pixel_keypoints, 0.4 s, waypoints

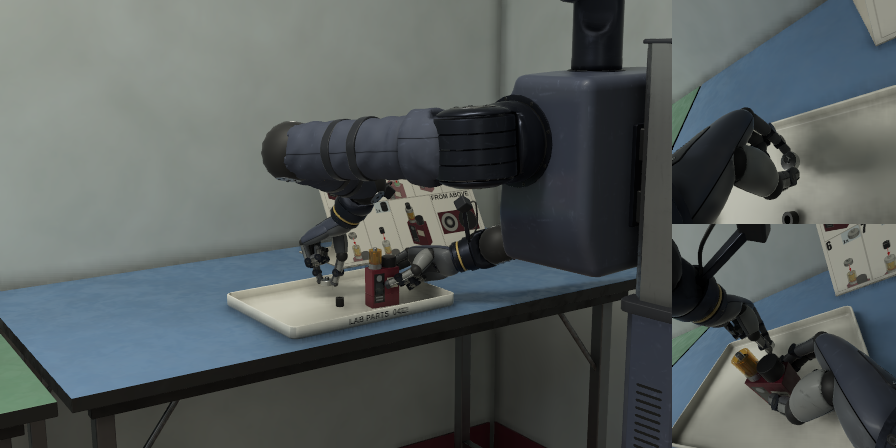R 95 107 1816, -81 51 -28, -42 -18 89, 23, tips 15 27 124, 24 65 126, 6 66 125, -10 43 56, -22 42 51. L -19 105 1871, 1 98 20, 82 10 -56, 10, tips 16 -29 124, 16 -63 125, 6 -45 62, -10 -42 56, -22 -41 51. Base. Camera 532, -2 -98 -21

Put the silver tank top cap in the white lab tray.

R598534500552585504546579496t504531488i497482494m500487495r500499500l501499501 L489508502494598504486596501t502483494i502518494m500500500r500500500l501500501
